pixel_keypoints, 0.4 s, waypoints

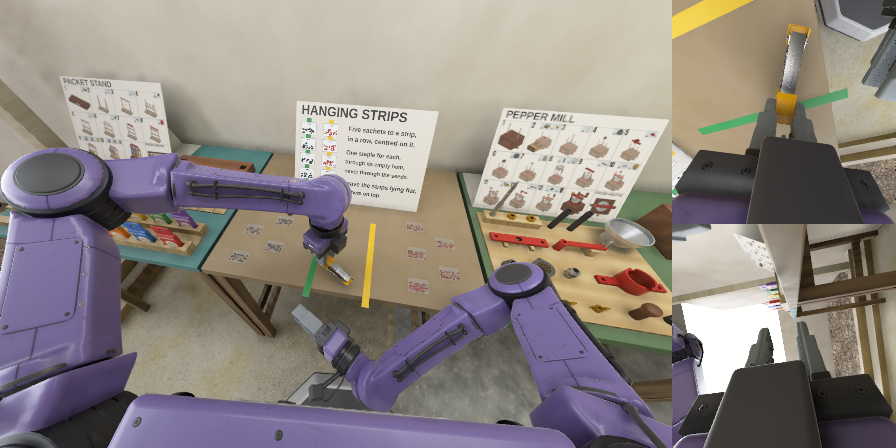R -84 215 531, -77 -49 41, 0 64 77, 30. L -26 81 563, -5 61 79, -64 59 -49, 20. Base. Camera 1307, 0 -64 -76

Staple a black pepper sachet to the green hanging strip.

R503687500463627500465637500 L486516470485566473485556462 B500500500
